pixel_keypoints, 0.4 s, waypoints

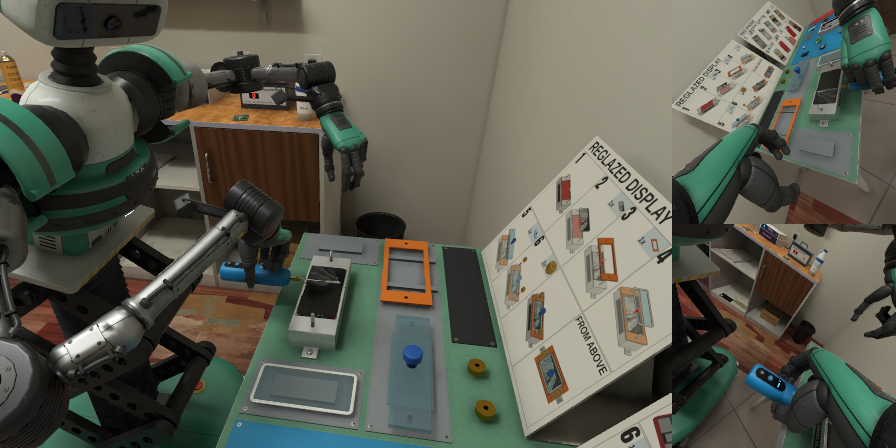R -145 88 781, -15 85 51, 9 -50 86, 26, tips 15 26 123, 23 68 125, 6 68 124, -8 33 86, -21 39 94. L 8 -92 929, 0 87 50, -59 -41 70, 42, tips 15 -18 124, 24 -75 125, 6 -76 125, -10 -40 66, -21 -39 60. Base. Camera 513, 1 -86 -51

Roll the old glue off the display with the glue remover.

R423487501415580509420565492t501526490i499488497m500488496r499504507l501500500 L503351500493425502513442498t500499500i500500500m500500500r500500500l501501500 B500500500
